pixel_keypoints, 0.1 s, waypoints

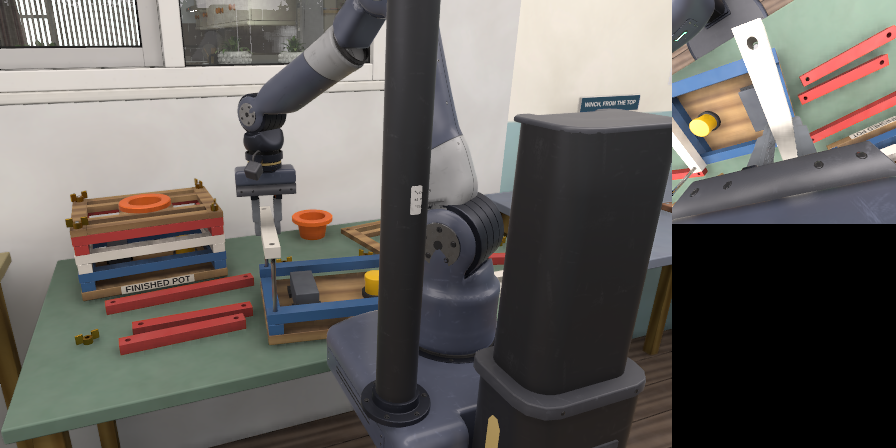R -133 8 1008, 0 94 34, -98 7 -19, 26. Base. Camera 549, 0 -94 -34

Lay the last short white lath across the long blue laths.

R428423503437511501426512506 B500499500
